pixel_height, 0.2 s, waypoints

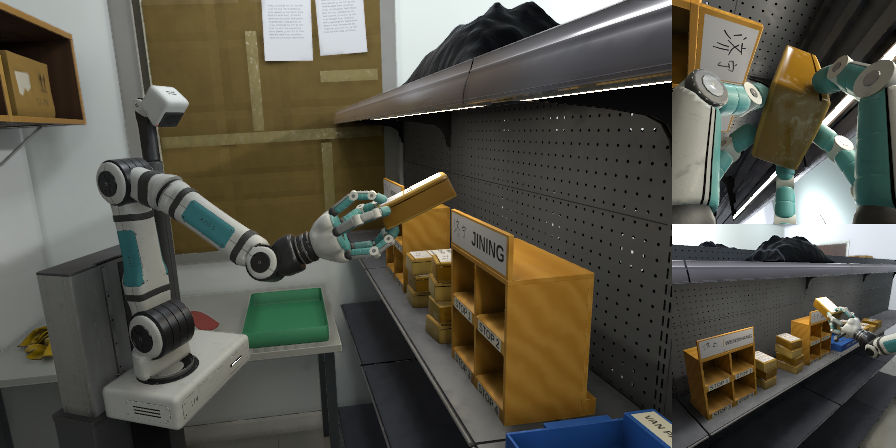R 85 166 836, 93 -35 -9, -34 -78 -53, 56, tips 0 -32 145, 45 -13 146, 18 25 146, -25 37 146, -31 -9 146. Base. Camera 479, -1 21 98, 100 6 0

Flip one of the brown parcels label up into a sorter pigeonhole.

R378239279501498507485t500510496i482508495m489487493r513483493l512508495 B500500500
